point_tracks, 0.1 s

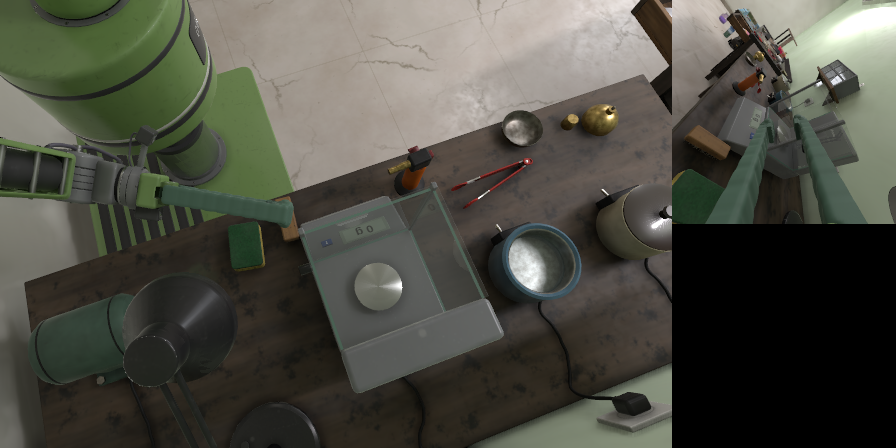R -97 -20 697, 97 17 19, 18 10 -98, 40. Camera 860, -1 -29 -96
0: (205.1, 198.6, 0.673)
1: (277.2, 209.8, 0.726)
2: (278.7, 212.5, 0.667)

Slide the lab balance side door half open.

0: (188.7, 216.9, 0.651)
1: (262.8, 233.2, 0.705)
2: (262.8, 240.0, 0.647)
